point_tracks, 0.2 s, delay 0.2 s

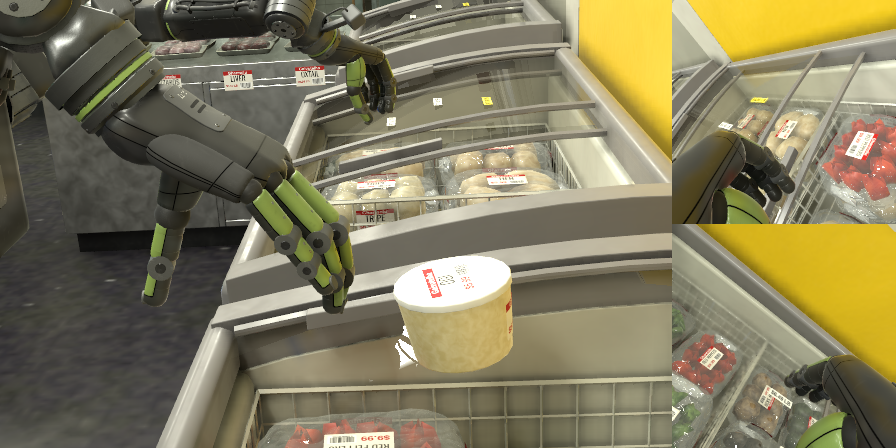R -59 40 631, 7 94 34, 99 -5 -9, 96, tips 15 -12 123, 21 106 124, 4 106 125, -13 107 122, -28 104 102. L 64 -179 1534, 28 90 35, -63 44 -64, 31, tips 15 -24 124, 21 -70 125, 4 -71 126, -13 -71 122, -27 -73 110. Camera 758, -7 -94 -34
0: (222.3, 102.0, 0.590)
1: (155.4, 287.9, 0.636)
2: (332.7, 280.6, 0.625)
3: (0.015, -0.012, 0.123)
4: (0.021, 0.106, 0.124)
5: (0.004, 0.106, 0.125)
6: (-0.013, 0.107, 0.122)
7: (-0.028, 0.104, 0.102)
10: (355.1, 35.5, 1.493)
11: (365.8, 115.1, 1.518)
12: (385.4, 103.3, 1.550)
13: (0.015, -0.024, 0.124)
14: (0.021, -0.070, 0.125)
15: (0.004, -0.071, 0.126)
16: (-0.013, -0.071, 0.122)
17: (-0.027, -0.073, 0.110)

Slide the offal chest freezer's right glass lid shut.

10: (353.7, 37.5, 1.581)
11: (366.4, 112.4, 1.605)
12: (378.9, 100.9, 1.646)
13: (0.015, -0.023, 0.124)
